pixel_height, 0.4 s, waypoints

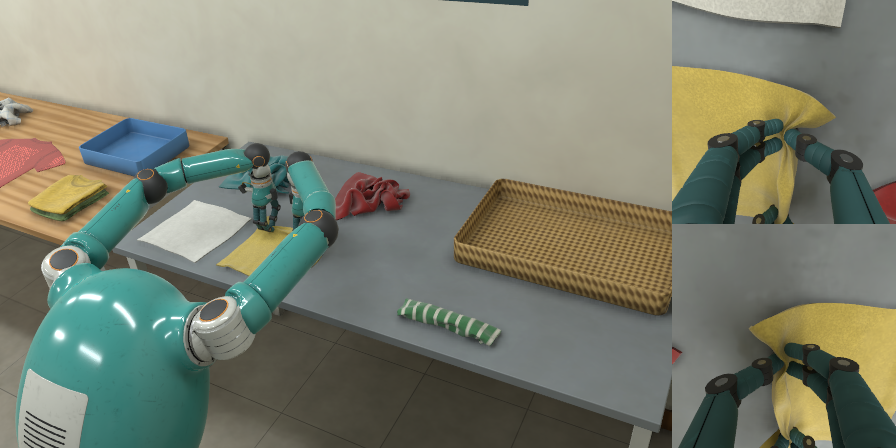R -186 1108 1578, -1 100 1, -50 0 -86, 0, tips 0 -8 143, 12 9 145, -12 9 145. L -304 1109 1647, 0 100 0, 49 0 87, 0, tips 0 9 143, 12 -9 145, -12 -9 145. Base. Camera 1153, -5 56 82, 100 10 0

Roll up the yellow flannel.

R312234031500500500500t500518490i500485492m500484492 L273224031501500500499t500480489i500515493m500515493 B500500500
